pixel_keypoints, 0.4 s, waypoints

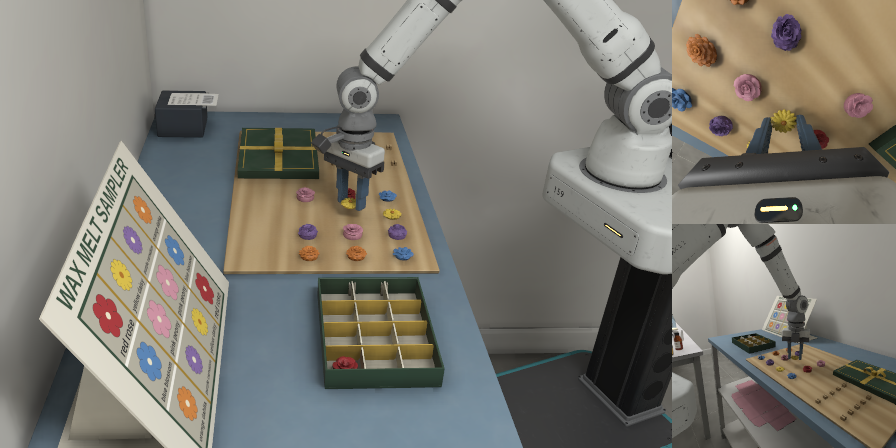R 31 -48 1392, -3 86 51, -75 -36 55, 35. Base. Camera 721, 4 -86 -51

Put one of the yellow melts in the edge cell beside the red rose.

R518384441525479444504466443 B500500500
